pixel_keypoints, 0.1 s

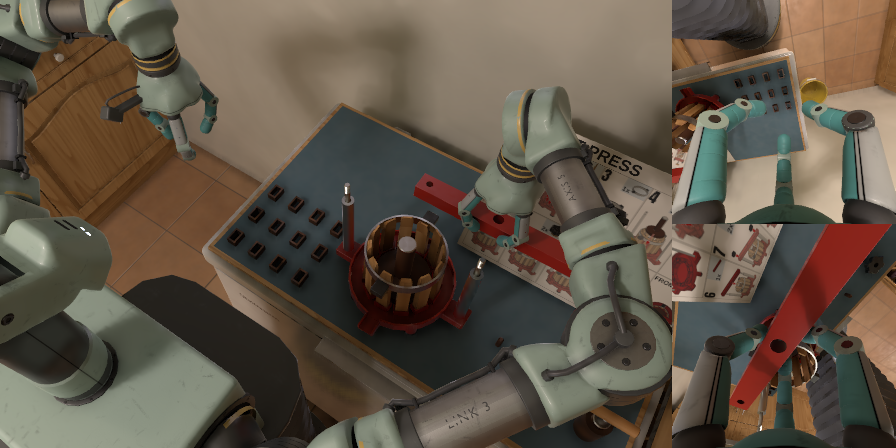R 250 1 850, 3 53 85, -57 71 -42, 40, tips 0 -30 150, 23 14 147, -23 15 147. L -237 -140 856, 2 53 85, -95 -25 18, 47, tips 0 32 146, 28 -16 147, -28 -16 147. Base. Camera 990, -3 -52 -85

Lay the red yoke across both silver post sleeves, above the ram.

R641401464632460465618490472t500519493i494487495m506487495 L330283500331360501372375500t500500501i500499500m500500500 B500500500
